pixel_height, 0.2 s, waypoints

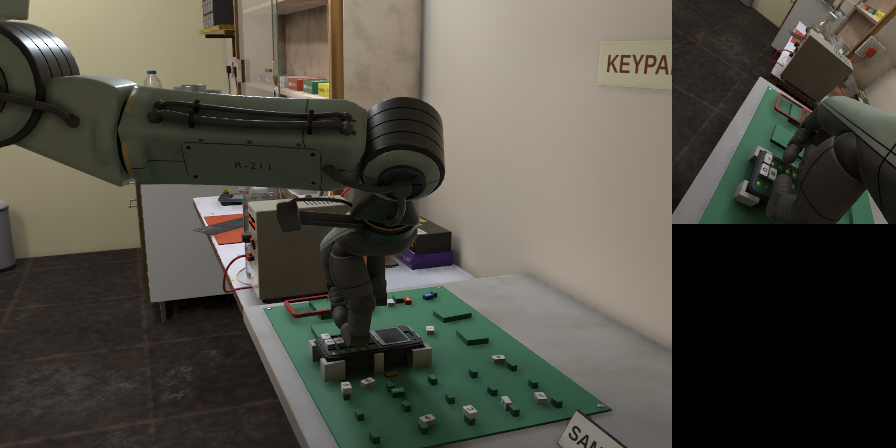R 11 307 670, -1 100 2, -19 -3 98, 6, tips 22 38 129, 24 75 131, 8 52 89, -13 49 79. Base. Camera 342, 0 26 97, 100 1 0

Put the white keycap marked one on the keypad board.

R364328035500507500499t500500500i500500500m500500500r500500500 B500500500
